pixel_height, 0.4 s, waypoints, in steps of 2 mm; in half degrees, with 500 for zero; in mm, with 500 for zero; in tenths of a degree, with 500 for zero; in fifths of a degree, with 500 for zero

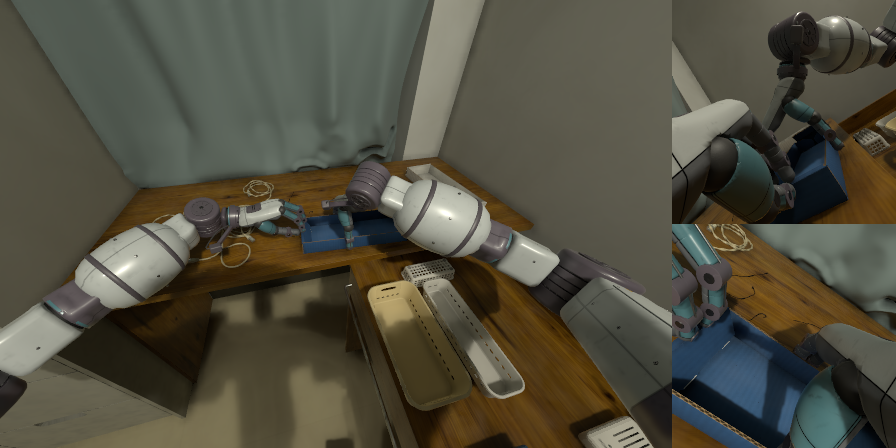R 27 484 543, 0 100 -3, -22 3 98, 119, tips 22 -5 153, 30 137 147, 6 135 152. L -119 457 518, 64 74 21, -71 67 -22, 2, tips 22 -50 151, 29 -71 153, 6 -76 153. Base. Head -9 40. Camera 611, 0 64 77, 100 0 0

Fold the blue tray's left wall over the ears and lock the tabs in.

R343231061500501500487t502527502i499487504m500478503 L297231072500500500503t500503501i500499501m500500501 B500500500
